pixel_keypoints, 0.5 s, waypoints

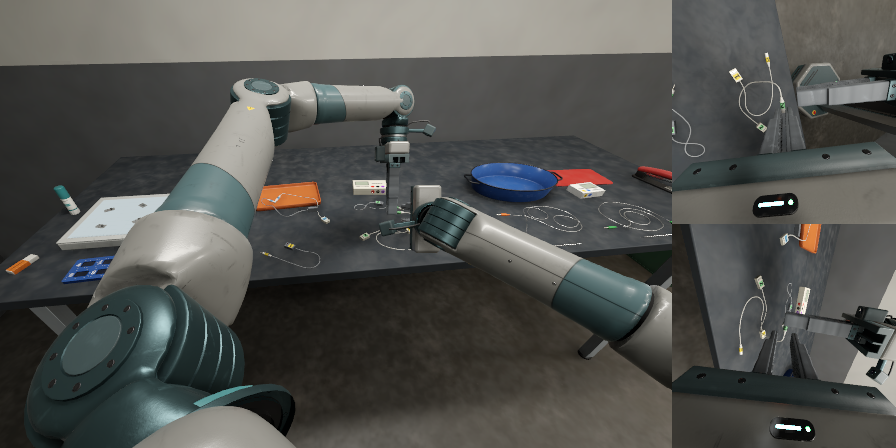R 175 -25 704, 0 -10 100, -1 -100 -10, 24. L 144 -37 740, 1 98 20, 1 20 -98, 7. Camera 1390, 0 -79 -61

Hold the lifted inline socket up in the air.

R579487550565495542566469542 L556407500555479505553476495
